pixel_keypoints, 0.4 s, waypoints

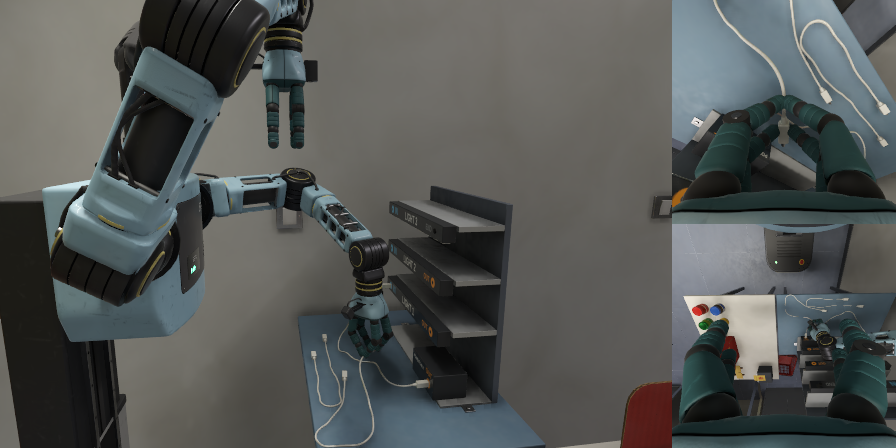R -82 -135 670, 0 98 18, -14 -18 97, 112, tips 19 -66 131, 19 66 131, -19 66 131, -19 -66 131. L 75 281 944, 2 98 20, -78 -12 62, 0, tips 19 5 132, 19 -5 132, -19 -12 131, -19 11 131. Base. Camera 564, 0 -98 -18

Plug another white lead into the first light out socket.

R447257500 L543588471542662474546668467t500477486i500534476m500531481r500469481 B500500500
